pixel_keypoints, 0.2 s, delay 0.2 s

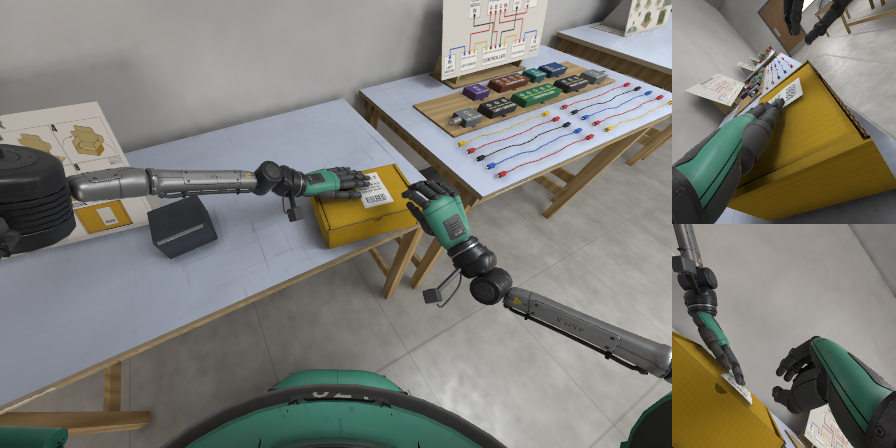R 161 -52 542, -33 -44 84, -34 -77 -54, 14, tips 15 32 124, 21 61 125, 4 61 125, -12 62 121, -28 64 109. L 2 -52 673, 28 44 86, -85 52 1, 29, tips 56 -104 74, 26 -142 98, 5 -153 102, -19 -144 99, -40 -123 85. Base. Head 1 48. Camera 1326, 0 -60 -80

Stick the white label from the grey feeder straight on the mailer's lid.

R618495494579467492576451499t500500500i500500500m500500499r500500500l501499500 L486435523493481516503471519t500500500i500504505m494516514r502503503 B500500500
